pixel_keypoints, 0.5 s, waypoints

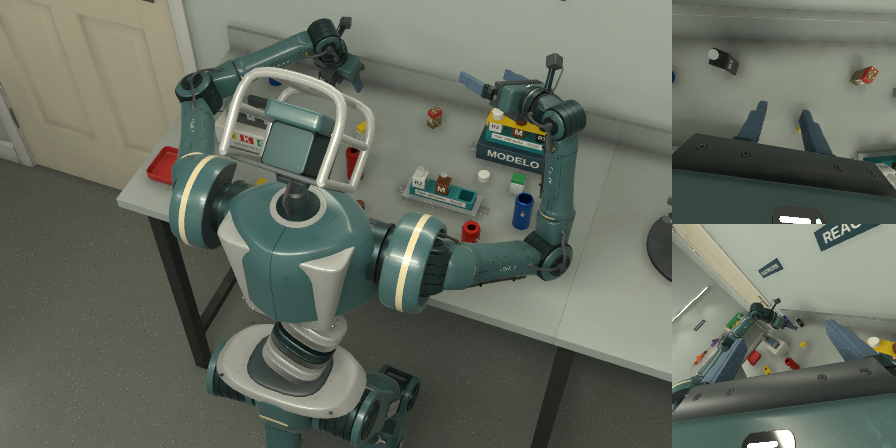R 297 -287 1759, -54 -48 69, 82 -13 56, 110. L 31 -338 2148, 28 34 90, 80 43 -41, 46. Base. Camera 2424, -5 -64 -77

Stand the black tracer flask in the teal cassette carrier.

R692316500 L467216544493263541474246542 B500500500
